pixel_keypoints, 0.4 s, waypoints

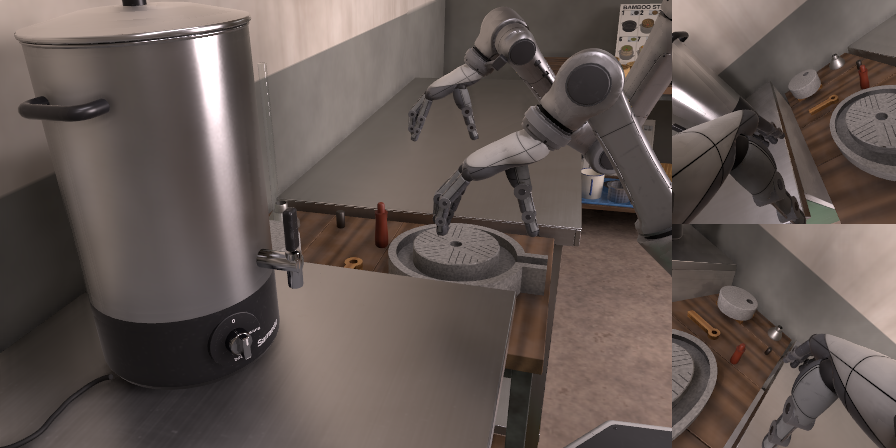R 228 -189 1248, 5 90 42, -97 -6 24, 104, tips 9 -10 133, 25 112 135, 7 113 135, -11 113 131. L 218 -1 848, 5 90 42, 97 6 -24, 104, tips 9 10 133, 25 -112 135, 6 -113 135, -11 -113 131. Base. Camera 1366, -5 -91 -42

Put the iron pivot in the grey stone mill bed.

R608280500636366500577364500 L655377500695501500606494500 B516541482
